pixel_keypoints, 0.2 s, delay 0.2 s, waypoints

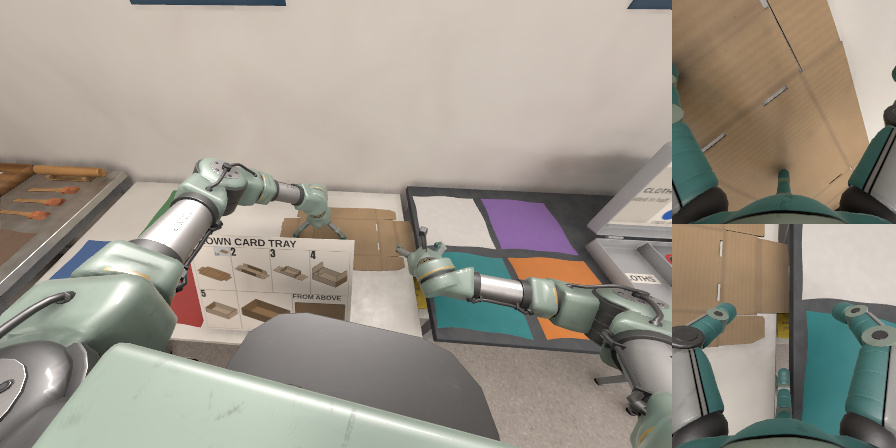R 260 104 704, 19 -4 98, 89 42 -16, 116, tips 0 -66 147, 57 33 147, -57 33 146. L -59 1 891, 2 31 95, 6 -95 31, 142, tips 0 109 127, 94 -54 130, -93 -54 130. Base. Head 12 50. Camera 1505, 0 -64 -77

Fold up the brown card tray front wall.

R589561500560533501604564498t500499500i501500500m499500500 L481484507486472506483530505t500501500i502499499m496499497 B500500500 E500500
